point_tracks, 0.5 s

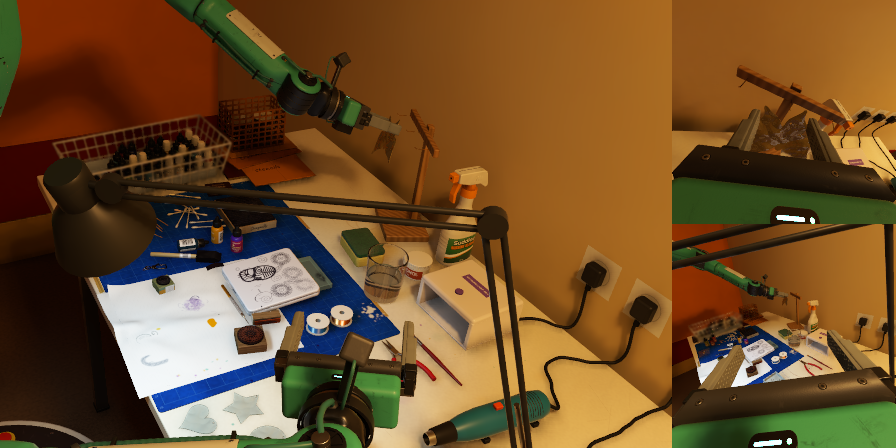R 18 116 748, 13 -47 87, 99 7 -10, 110. L 110 -207 1433, 88 26 39, 29 35 -89, 62. Camera 845, 11 -83 -54
0: (338.1, 405.8, 0.643)
1: (293.1, 323.4, 0.755)
2: (411.2, 334.1, 0.741)
10: (337.0, 105.5, 1.386)
11: (394.7, 128.5, 1.397)
12: (380.5, 120.1, 1.470)

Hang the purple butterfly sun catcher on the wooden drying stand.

0: (337.9, 406.0, 0.643)
1: (292.9, 323.5, 0.754)
2: (411.1, 334.2, 0.741)
10: (347.8, 105.8, 1.392)
11: (404.9, 128.6, 1.404)
12: (390.7, 120.4, 1.475)
